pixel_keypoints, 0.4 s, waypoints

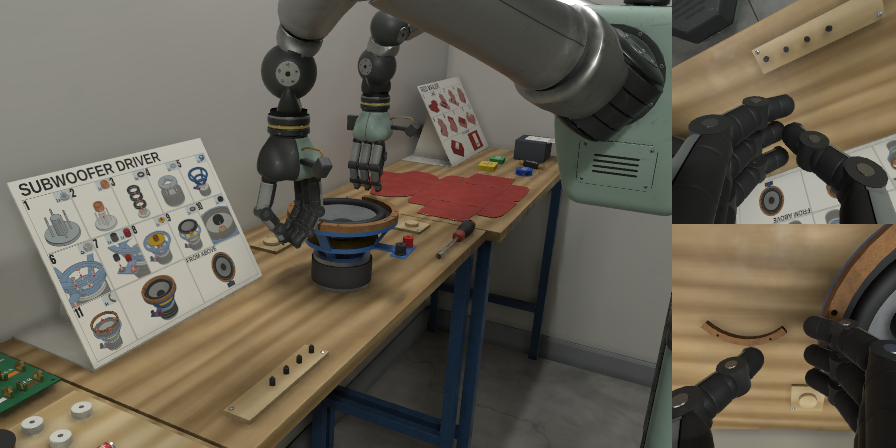R 75 -93 1370, -3 94 33, -40 29 -87, 30, tips 0 -25 145, 23 23 146, 0 23 146, -23 23 147. L -71 13 968, -3 95 31, -85 14 -51, 0, tips 0 8 144, 23 -2 145, 0 -7 148, -23 -2 145. Base. Camera 1380, 3 -95 -32

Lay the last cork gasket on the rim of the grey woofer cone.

R524367554517443552528453550t500499500i500501500m500500500r500501500 L452393499446513499458510499t500499500i500500500m500504499r500500500 B500500500
